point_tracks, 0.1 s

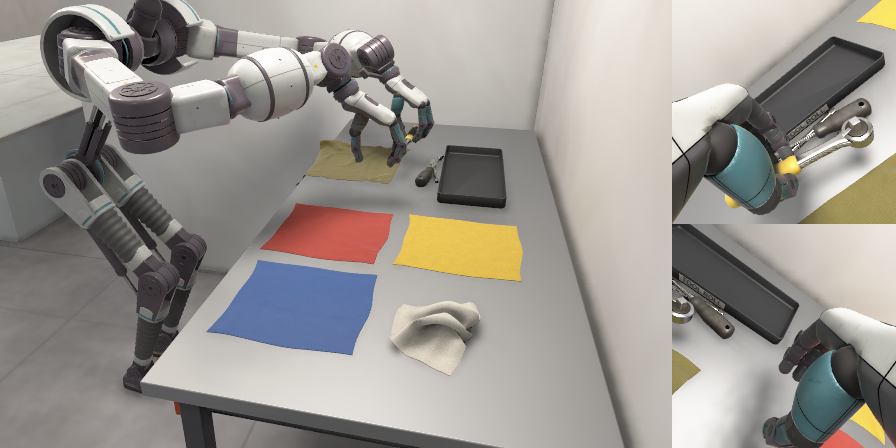R 98 -169 1374, -1 89 45, 98 9 -16, 59, tips 21 18 153, 29 98 155, 6 98 154. L 215 -260 1609, 2 90 43, -92 -15 35, 17, tips 23 -42 151, 30 -78 154, 6 -80 154. Base. Camera 1435, 0 -90 -44
0: (376.2, 108.0, 1.320)
1: (358.5, 154.4, 1.380)
2: (390.1, 156.6, 1.367)
3: (0.021, 0.018, 0.153)
4: (0.029, 0.098, 0.155)
5: (0.006, 0.098, 0.154)
10: (410.3, 92.8, 1.557)
11: (402.4, 133.4, 1.615)
12: (414.7, 134.6, 1.602)
13: (0.023, -0.042, 0.151)
14: (0.030, -0.078, 0.154)
15: (0.006, -0.080, 0.154)
base: (0.000, 0.000, 0.000)

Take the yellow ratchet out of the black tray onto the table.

0: (382.9, 108.3, 1.317)
1: (364.8, 154.7, 1.377)
2: (396.6, 157.1, 1.363)
5: (0.006, 0.099, 0.154)
10: (399.8, 92.3, 1.567)
11: (394.1, 132.9, 1.622)
12: (401.4, 133.7, 1.615)
13: (0.025, -0.068, 0.141)
14: (0.029, -0.059, 0.146)
15: (0.006, -0.072, 0.152)
